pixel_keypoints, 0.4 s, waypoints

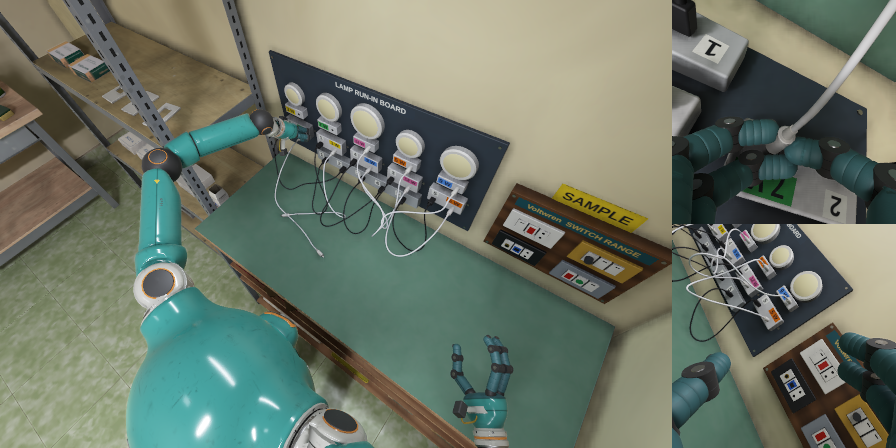R 294 263 719, 1 -87 49, 46 -43 -78, 79, tips 0 -48 146, 12 47 147, -12 48 147. L -126 -312 1207, 40 -5 92, -92 -7 39, 0, tips 0 9 130, 12 -11 132, -12 2 128. Base. Camera 1024, -7 -55 -83

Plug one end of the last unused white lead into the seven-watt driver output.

R648779501618688504657676498t500500500i500500500m500500500 L447356499462366499467366499t500487491i500516490m500506496 B500500500
